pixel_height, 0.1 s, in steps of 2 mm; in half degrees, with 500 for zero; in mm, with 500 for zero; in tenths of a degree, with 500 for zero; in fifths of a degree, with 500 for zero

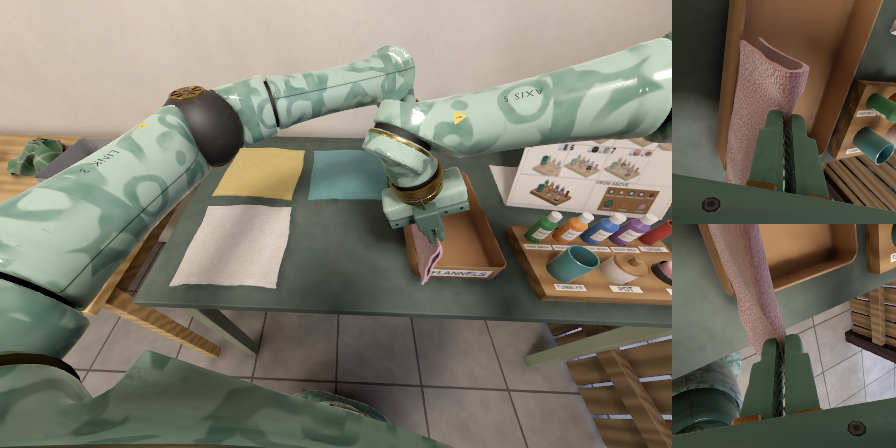R 174 343 248, 47 88 -3, 88 -47 -5, 4. L 183 343 422, 47 88 -2, 88 -47 -4, 4. Base. Head 14 52. Camera 1355, 0 78 62, 100 0 0

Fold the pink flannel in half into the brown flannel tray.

R434233506500500500498 L418169506500500500498 B500500500
